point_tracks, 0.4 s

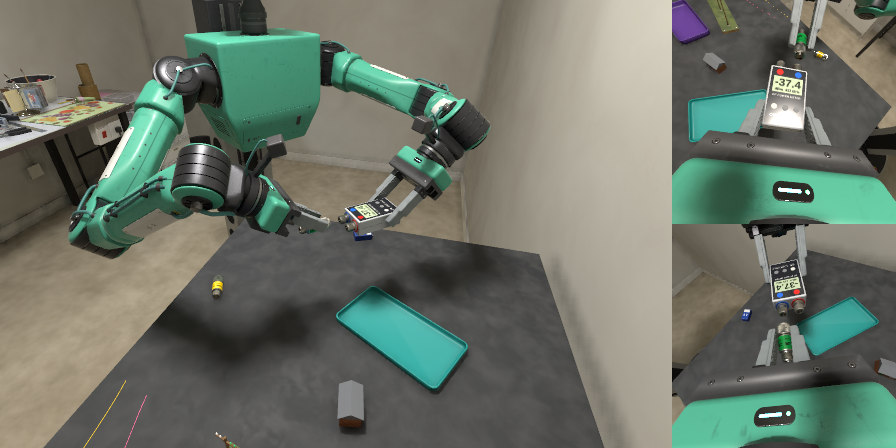R -35 -5 623, 72 28 64, 45 51 -74, 20. L 89 -25 664, -68 73 10, -45 -51 73, 55. Camera 538, 1 -83 -56
0: (256.1, 197.5, 0.546)
1: (310.6, 214.3, 0.637)
2: (320.0, 225.7, 0.608)
10: (427.7, 161.2, 0.653)
11: (372.0, 200.1, 0.692)
12: (394.0, 219.4, 0.637)

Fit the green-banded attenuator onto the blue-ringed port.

0: (267.1, 196.1, 0.553)
1: (321.9, 215.9, 0.636)
2: (326.8, 221.5, 0.622)
10: (428.1, 161.1, 0.653)
11: (373.7, 201.1, 0.688)
12: (392.7, 217.8, 0.640)
